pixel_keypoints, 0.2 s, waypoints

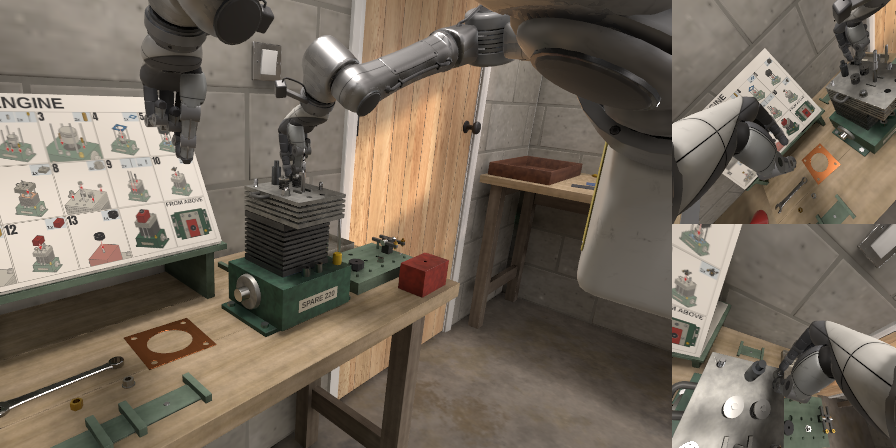R -88 -101 882, -7 96 28, -46 -28 84, 6, tips 16 36 133, 17 67 135, 7 48 72, -11 44 63. L -205 -100 591, -6 95 30, 52 28 -80, 11, tips 15 -31 134, 17 -70 135, 7 -47 80, -11 -43 71. Base. Camera 422, 6 -95 -29

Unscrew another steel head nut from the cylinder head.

R457331498454426495456421505t500499500i500499500m500499508r500500509 L343246500349390503345385497t500500500i500501500m500500500r500500500 B500500500
